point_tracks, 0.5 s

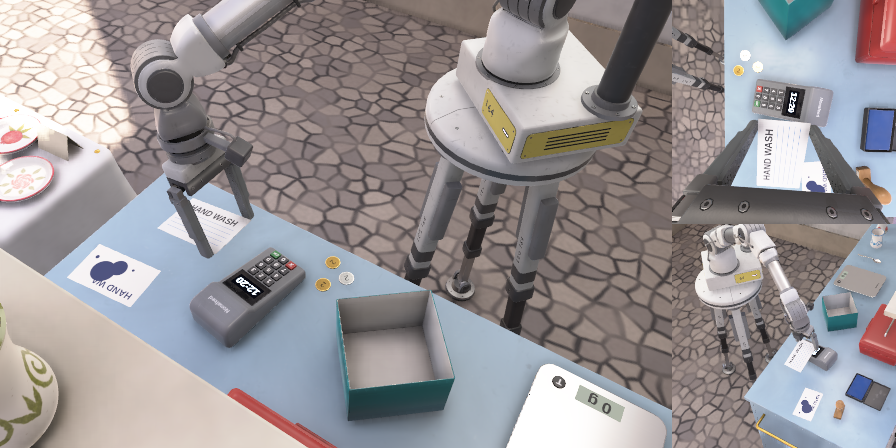R -156 8 803, 17 73 66, -57 62 -54, 76. Camera 1593, 0 -65 -76
0: (197.1, 160.5, 0.724)
1: (247.2, 208.1, 0.829)
2: (201.8, 250.2, 0.778)

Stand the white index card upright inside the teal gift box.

0: (217.2, 147.2, 0.664)
1: (287.3, 216.1, 0.729)
2: (225.7, 253.3, 0.690)
